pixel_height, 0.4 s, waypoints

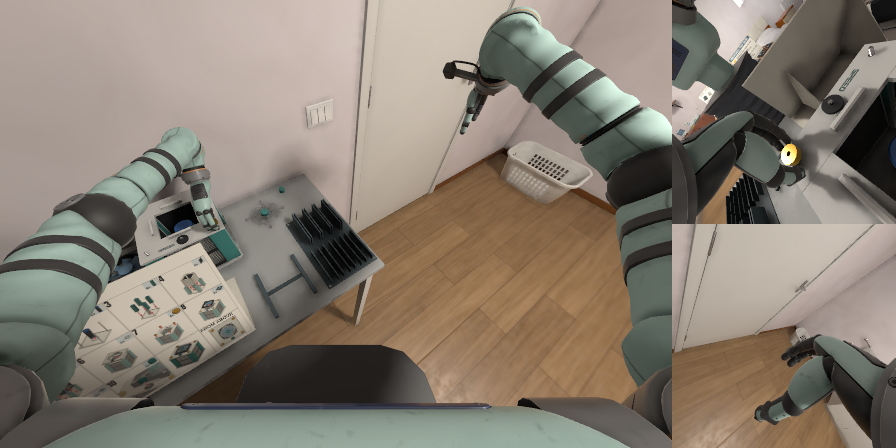R 321 299 542, 0 100 -4, 54 3 84, 69, tips 12 -2 104, 18 80 105, 3 80 105. L -348 515 403, 0 100 -1, -39 1 92, 34, tips 13 -16 104, 18 -62 105, 3 -62 105. Base. Head 0 52. Camera 706, 0 79 61, 100 0 0

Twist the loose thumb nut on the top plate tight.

R466121407499500501501t500500500i500501500m500501500 L211220192501480500501t500500500i500500500m500501500 B500500500 E499495
